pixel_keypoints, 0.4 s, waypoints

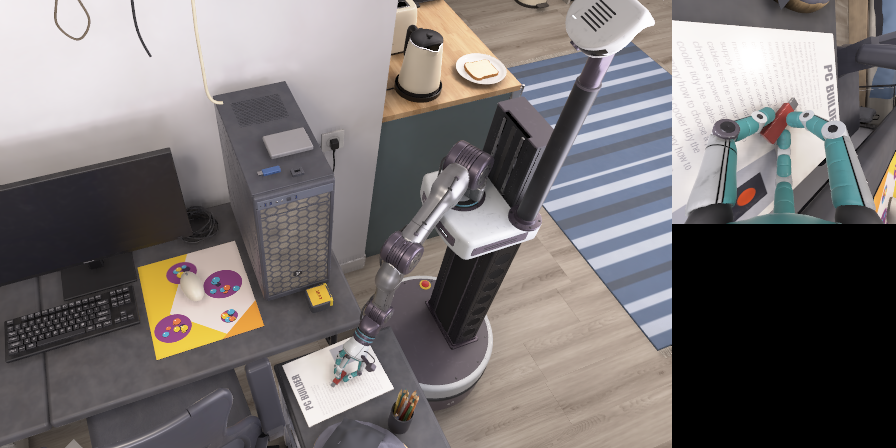R 13 441 1645, -48 85 21, -88 -47 -11, 17, tips 0 -18 123, 9 5 120, -16 9 123. Camera 1584, 4 -62 -78

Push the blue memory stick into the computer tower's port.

R522671484512725490496714489t500494500i510506502m495503500
